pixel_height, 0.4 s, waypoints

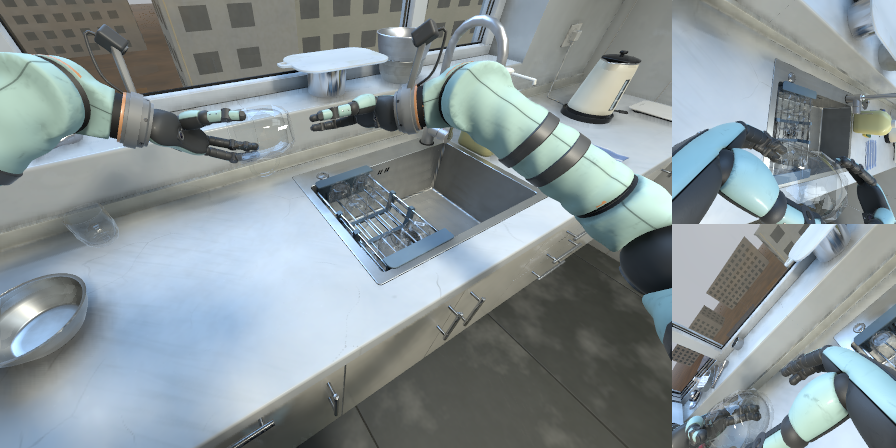R -24 167 400, -97 7 -25, -19 46 87, 76, tips 13 -5 105, 18 84 105, 3 84 106. L -134 179 375, 99 1 11, 6 -86 -50, 67, tips 13 -1 105, 17 -81 106, 4 -81 106. Base. Head 0 32. Camera 473, 0 70 72, 100 0 0

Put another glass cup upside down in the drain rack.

R290127297502497502499i500500500m500500500 L243133294500500500484t502468499i499522501m501513500 B500500500 E501500
